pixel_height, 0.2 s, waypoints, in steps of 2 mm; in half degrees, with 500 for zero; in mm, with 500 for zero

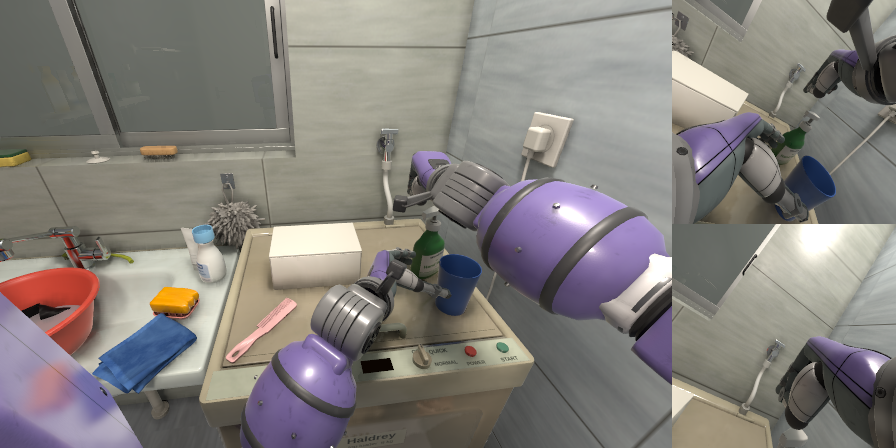R 156 224 543, -2 75 66, 4 -66 75, 0, tips 21 45 81, 18 48 125, 6 44 74, -10 40 66. L 159 328 409, 89 35 30, 32 0 -95, 92, tips 15 7 124, 21 -100 125, 4 -100 125, -12 -101 122. Camera 1341, 0 49 87, 100 0 0

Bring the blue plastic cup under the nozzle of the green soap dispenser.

R411190558500500500500t500500500i499500500m500500500r500500500 L423273506499500500501t500500500m500499500r500499500
